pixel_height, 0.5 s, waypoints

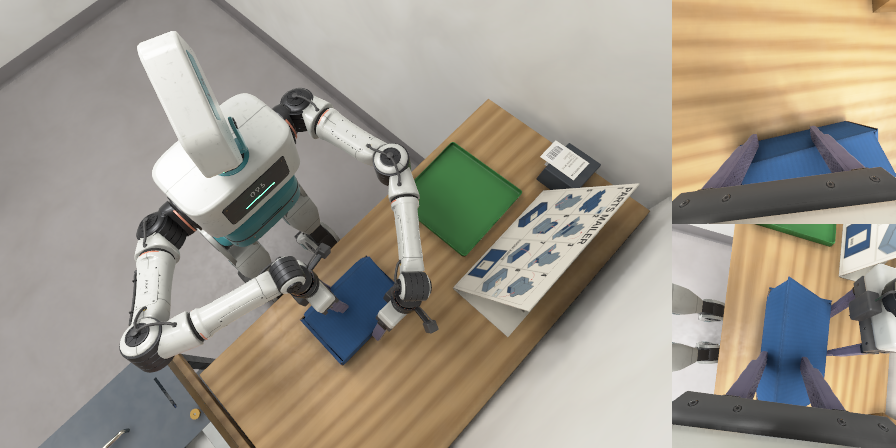R -94 1074 201, 29 96 -1, 65 -21 -73, 61. L 51 1161 150, -17 97 -17, -70 -24 -67, 95. Base. Camera 1212, -8 93 35, 100 8 0

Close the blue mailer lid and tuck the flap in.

R336300129482505481493 L389321051500500500500 B500500500
